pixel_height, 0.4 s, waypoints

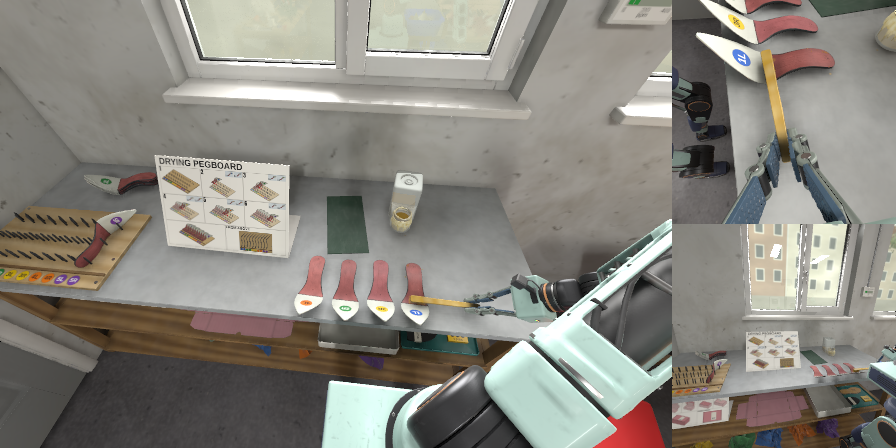R 381 724 333, -54 80 27, 12 -24 96, 13. Base. Head 6 49. Camera 757, 0 75 66, 100 0 0

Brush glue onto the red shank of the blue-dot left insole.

R477305036500500499496 B500500500 E499500
